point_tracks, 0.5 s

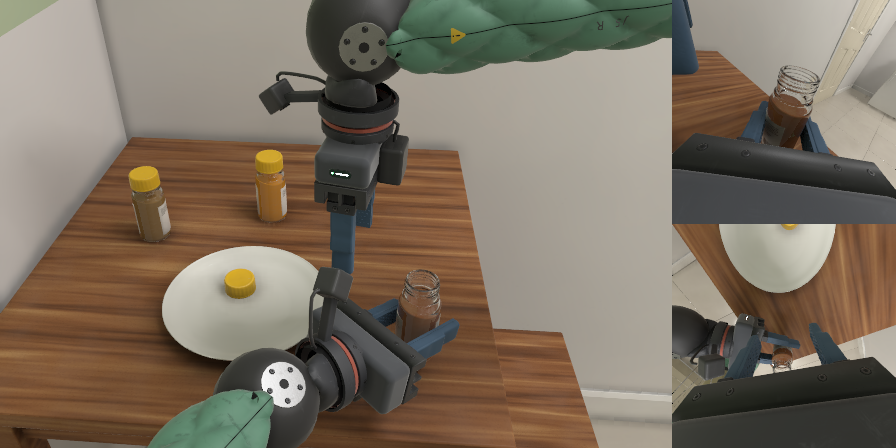R 17 13 594, -1 81 59, 27 -57 78, 68. L 97 99 620, 74 -24 63, 65 45 -61, 41. Camera 1266, 1 -81 -59
0: (356.3, 128.2, 0.523)
1: (340.7, 262.8, 0.559)
2: (362.4, 211.7, 0.628)
10: (343.3, 360.7, 0.545)
11: (449.8, 333.4, 0.601)
12: (406.0, 301.6, 0.638)

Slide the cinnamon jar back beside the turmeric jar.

0: (435.3, 163.6, 0.497)
1: (378.8, 280.8, 0.557)
2: (462.4, 263.2, 0.579)
10: (343.6, 360.6, 0.544)
11: (446.3, 330.4, 0.604)
12: (409.7, 303.9, 0.635)
